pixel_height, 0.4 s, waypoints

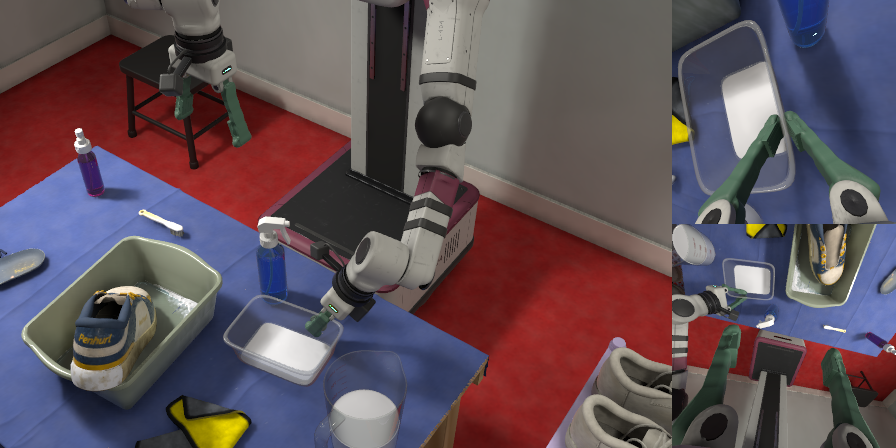R -190 668 936, 0 100 0, -80 0 60, 100. L -46 1029 858, -48 87 11, 48 16 86, 2. Camera 1075, -1 68 73, 100 1 0

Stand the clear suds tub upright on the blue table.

R211122407 L316327038500500500498
